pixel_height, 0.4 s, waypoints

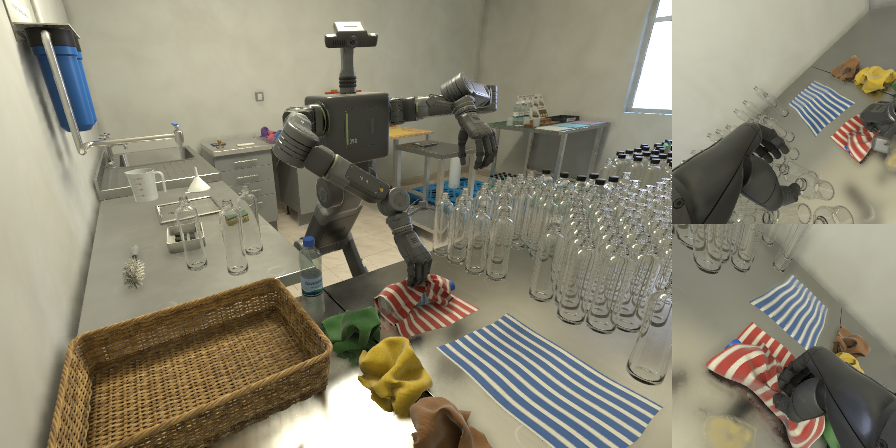R 200 528 867, -6 99 10, 53 11 -84, 5, tips 15 36 124, 21 57 126, 4 55 125, -12 59 121, -28 66 110. L 376 242 1014, 0 100 0, -38 0 93, 45, tips 15 -17 124, 21 -77 125, 4 -77 125, -13 -77 121, -28 -79 110. Base. Camera 604, -2 38 93, 100 4 0

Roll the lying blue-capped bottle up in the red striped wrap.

R415278076497503499518t499490500i500511499m501512500r500509500l500504499 L470162363t500500500i500500500m500500500r500500500l500500500 B500500500
